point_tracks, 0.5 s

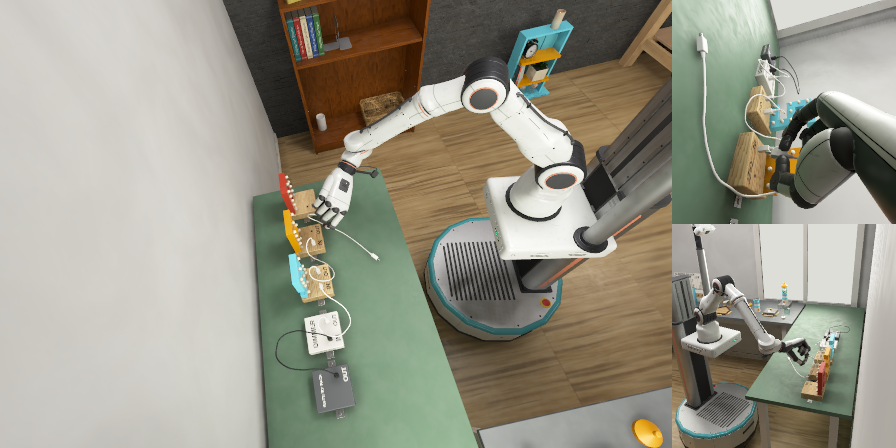R -50 -10 1101, -56 59 58, 1 70 -71, 0, tips 25 52 154, 29 79 157, 9 64 89, -15 61 80, -31 60 72. Base. Camera 1818, -12 -50 -86
0: (340.0, 198.5, 1.032)
1: (320.9, 218.1, 1.109)
2: (320.7, 222.0, 1.094)
3: (0.025, 0.052, 0.154)
4: (0.029, 0.079, 0.157)
5: (0.009, 0.064, 0.089)
6: (-0.015, 0.061, 0.080)
7: (-0.031, 0.060, 0.072)
base: (0.000, 0.000, 0.000)

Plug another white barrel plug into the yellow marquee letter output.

0: (331.4, 203.2, 1.062)
1: (306.3, 220.1, 1.116)
2: (307.3, 224.3, 1.104)
3: (0.028, 0.069, 0.146)
4: (0.030, 0.062, 0.146)
6: (-0.015, 0.061, 0.079)
7: (-0.031, 0.059, 0.073)
